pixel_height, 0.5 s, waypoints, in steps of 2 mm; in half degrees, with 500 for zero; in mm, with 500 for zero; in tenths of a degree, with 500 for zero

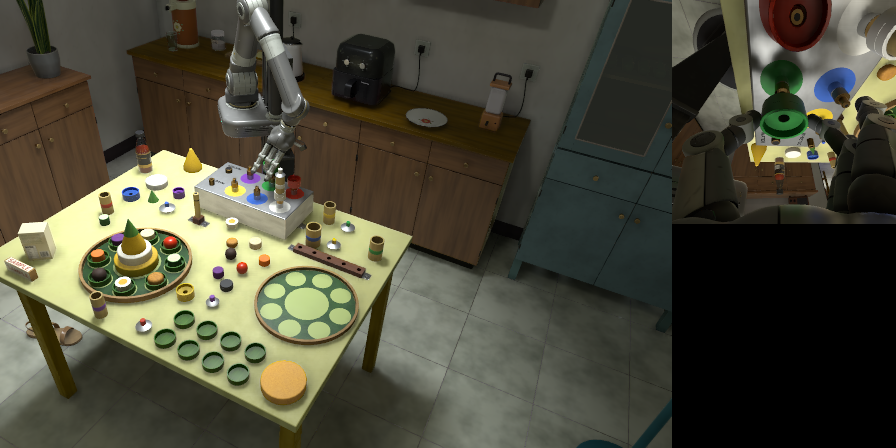R -177 1072 1799, -32 95 6, -36 -6 -93, 59, tips 0 -42 176, 30 100 174, 0 40 178, -30 102 174. Base. Camera 2133, 5 60 80, 100 -8 0

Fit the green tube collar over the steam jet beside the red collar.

R272164527499501499486t500509499i500500500m500486498r500506496 B500500500
